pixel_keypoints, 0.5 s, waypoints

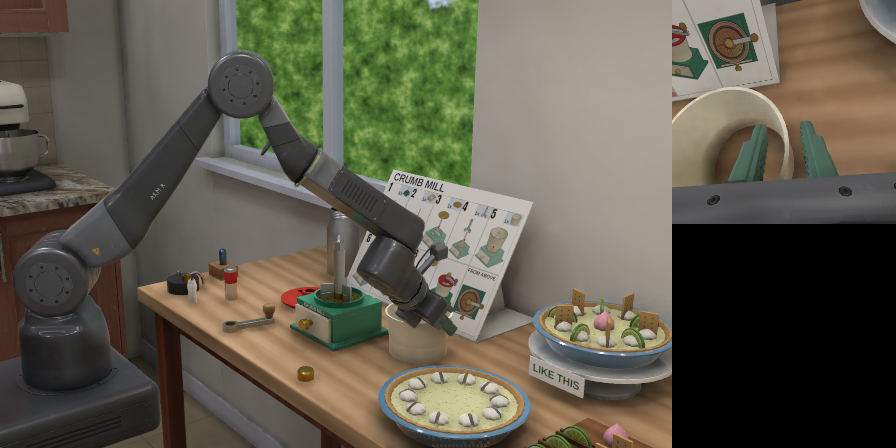R 197 185 1462, 52 51 68, 60 34 -72, 30. Base. Camera 1500, 0 -96 -26

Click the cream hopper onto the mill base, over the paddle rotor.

R576607501600647493608654508 B500500500
